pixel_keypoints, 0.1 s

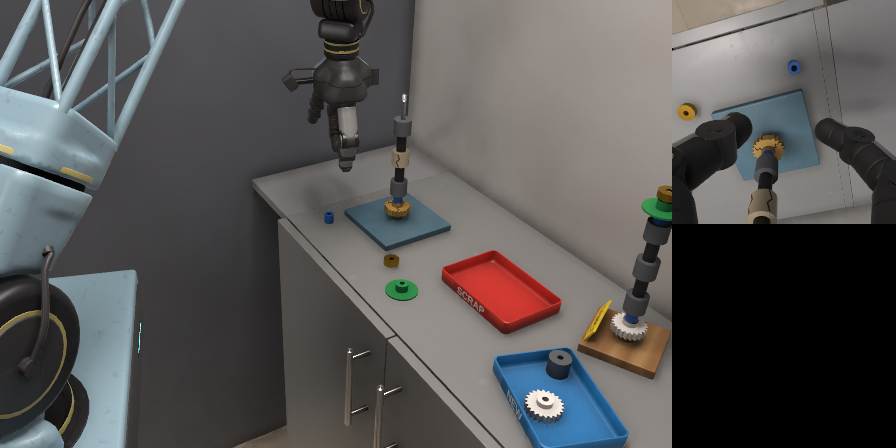R 9 -136 1262, 0 84 54, -20 -53 82, 51, tips 0 -38 176, 30 123 158, 0 36 178, -30 120 161. Camera 1514, 1 -85 -53

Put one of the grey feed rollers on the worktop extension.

R514248470518360469509334474t500500500i500501499m500501500r500504496
